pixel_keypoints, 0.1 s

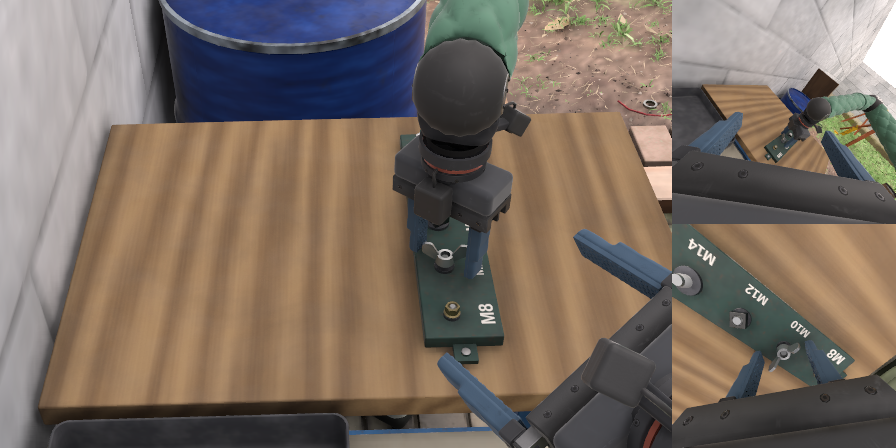R 117 29 980, 1 74 68, 79 40 -46, 58. L 122 56 588, -47 -40 78, 75 -65 11, 110. Camera 1575, -1 -74 -68

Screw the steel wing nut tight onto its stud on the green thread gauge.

R616408501571534488644545514 L829788501761530500615731500
